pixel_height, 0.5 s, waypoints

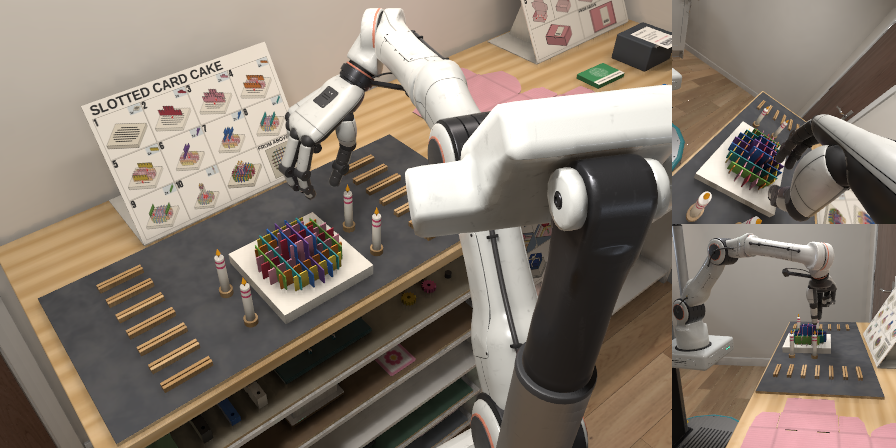R -58 755 982, -9 99 -7, -83 -11 -55, 39, tips 21 36 176, 33 97 178, 8 97 178, -14 56 88, -31 57 81. Base. Camera 914, -3 66 75, 100 4 0

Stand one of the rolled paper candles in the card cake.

R348173151503513495501t500500500i500501500m500500500r500500505l500500502 B500500500
